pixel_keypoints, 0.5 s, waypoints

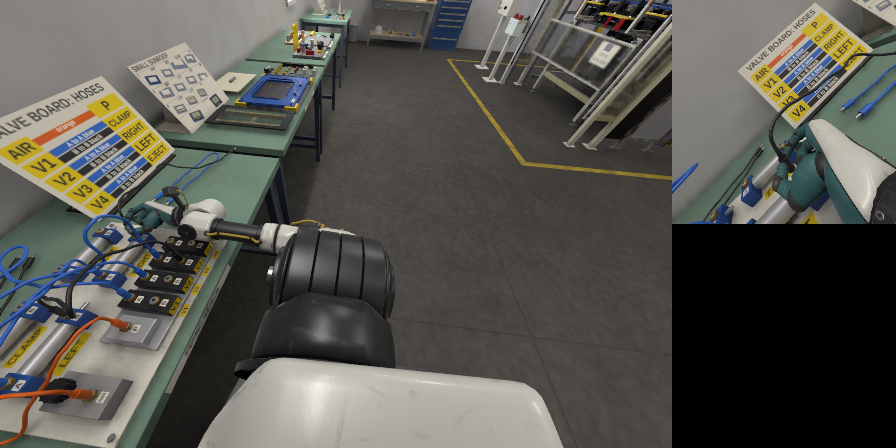R -565 13 611, -78 57 -26, -62 -62 49, 1, tips 19 35 105, 19 57 107, 7 45 62, -10 43 56, -22 42 51. Base. Head -85 49. Camera 577, 4 -65 -76

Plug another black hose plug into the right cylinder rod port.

R332472502290511506288507500t501519489i504480486m500501500r500500500l500500499 B500500500
